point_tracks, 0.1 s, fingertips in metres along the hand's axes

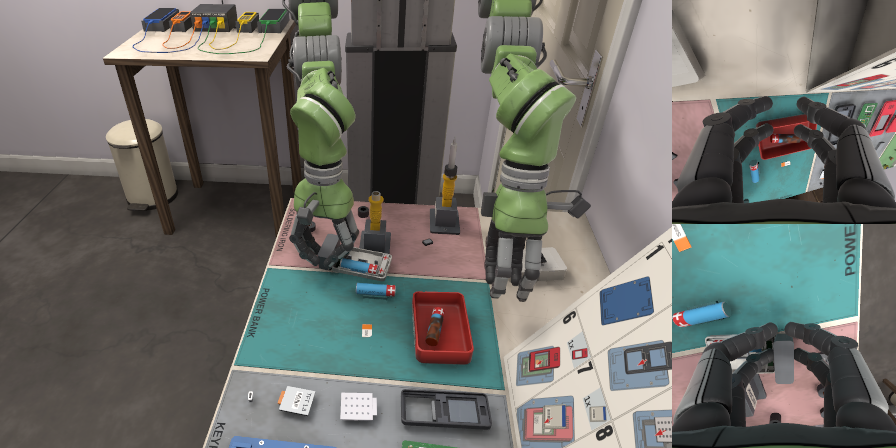R -21 54 894, -1 85 52, -95 -17 26, 7, tips 18 -14 143, 18 9 142, -18 17 146, -18 -18 146. L 248 86 752, -2 92 38, -12 38 -92, 26, tips 19 21 147, 18 -21 147, -18 -21 147, -18 21 147. Base. Camera 1440, -3 -80 -61
0: (322.5, 192.9, 0.831)
1: (330.4, 255.6, 0.891)
2: (315.7, 252.8, 0.898)
3 thumb: (0.018, -0.014, 0.143)
4 index: (0.018, 0.009, 0.142)
5 middle: (-0.018, 0.017, 0.146)
6 ring: (-0.018, -0.018, 0.146)
10: (518.3, 204.4, 0.706)
11: (508.6, 289.8, 0.731)
12: (502.8, 274.4, 0.773)
13 thumb: (0.019, 0.021, 0.147)
14 index: (0.018, -0.021, 0.147)
15 middle: (-0.018, -0.021, 0.147)
16 ring: (-0.018, 0.021, 0.147)
base: (0.000, 0.000, 0.000)

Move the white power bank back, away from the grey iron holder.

0: (322.5, 192.9, 0.831)
1: (330.6, 255.7, 0.891)
2: (315.5, 252.7, 0.898)
3 thumb: (0.018, -0.008, 0.140)
4 index: (0.018, 0.002, 0.138)
5 middle: (-0.018, -0.003, 0.137)
6 ring: (-0.018, 0.002, 0.137)
10: (518.3, 204.4, 0.706)
11: (508.6, 289.7, 0.731)
12: (502.8, 274.3, 0.774)
13 thumb: (0.019, 0.022, 0.147)
16 ring: (-0.018, 0.020, 0.147)
